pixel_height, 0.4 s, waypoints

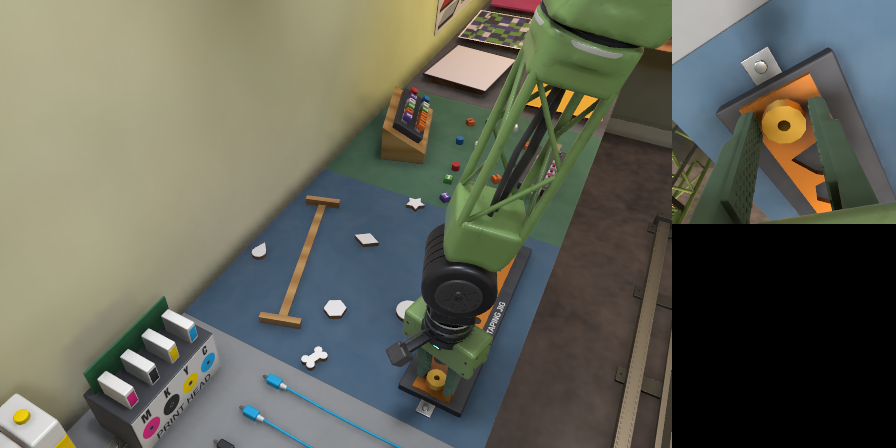R 145 725 458, 0 100 0, -72 0 70, 36. Base. Camera 753, 0 67 74, 100 1 0

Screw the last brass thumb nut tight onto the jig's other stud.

R435381027500426500500 B500500500
